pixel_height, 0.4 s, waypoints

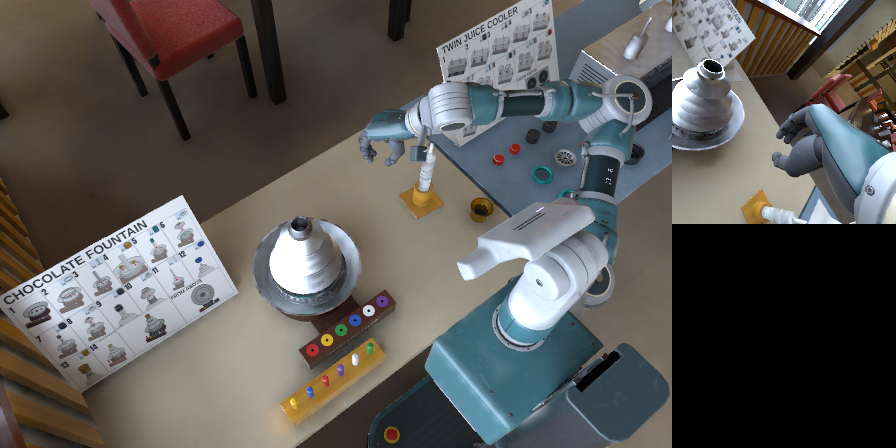R 66 886 685, -6 100 3, -91 -7 41, 21, tips 16 29 124, 23 65 125, 6 65 125, -10 40 65, -21 39 59. Base. Camera 1222, -3 86 51, 100 3 0

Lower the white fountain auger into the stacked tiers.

R433133293502500505506t499496501i500502500m500503500r500501501l500500501 B500500500
